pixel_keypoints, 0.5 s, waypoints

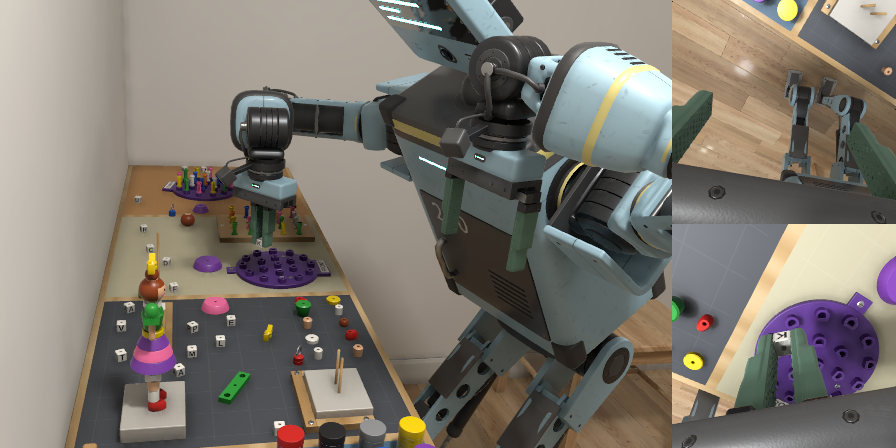R -136 26 1252, -8 93 35, -82 -26 50, 13. L 177 21 826, -8 93 35, -50 -34 80, 110. Base. Camera 576, 8 -93 -35

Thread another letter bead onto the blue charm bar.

R402388575404479573395473572 L659381499
